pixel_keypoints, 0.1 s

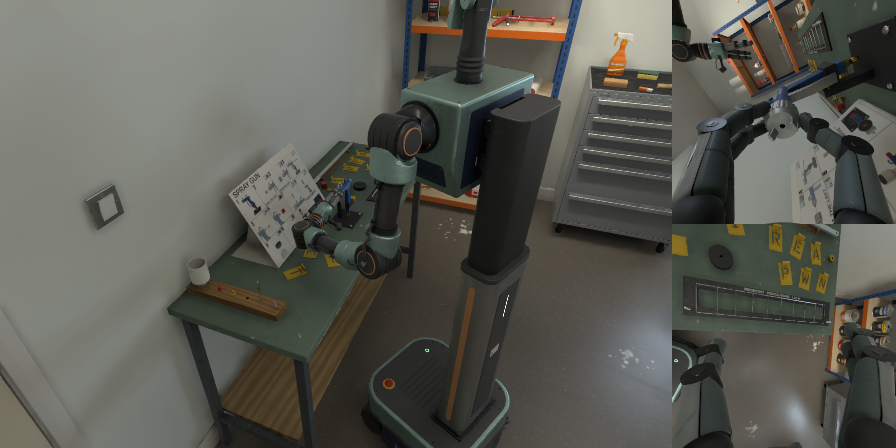R 313 -378 1793, -17 45 87, 26 -83 49, 126, tips 0 -75 146, 12 74 147, -12 74 147. L -2 -91 1570, 41 -53 74, -41 62 67, 29, tips 0 23 145, 12 -22 147, -12 -23 146. Base. Camera 979, -3 -82 -57

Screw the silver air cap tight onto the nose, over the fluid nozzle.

R587328500573378500580339500i500500500m500500500 L483486500495464498502457503t500501500i500499500m500499500 B500500500
